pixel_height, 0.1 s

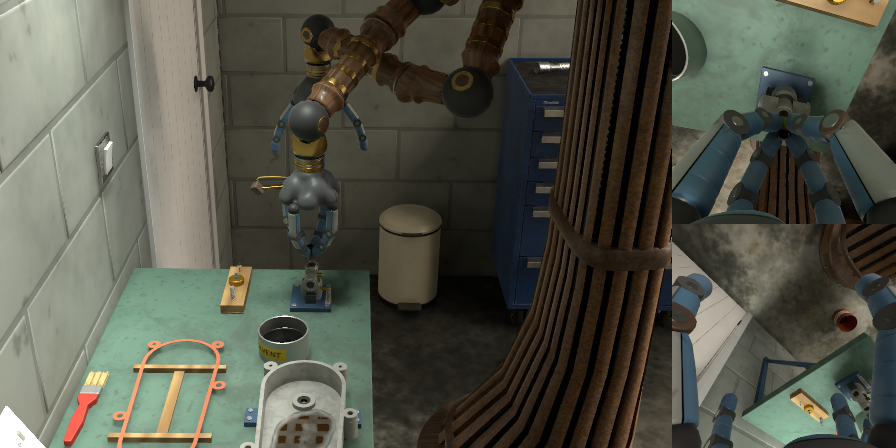R -42 768 1986, 0 100 0, 4 0 -100, 195, tips 0 -110 179, 109 0 179, 0 109 179, -109 0 179. L -56 857 1619, 0 100 0, -83 0 55, 12, tips 0 16 179, 16 0 179, 0 -16 179, -16 0 179. Camera 995, 0 45 90, 100 0 0

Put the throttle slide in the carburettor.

R318144227500500500500 L310249127500499500488t500491495i487500493m500514492r512500494
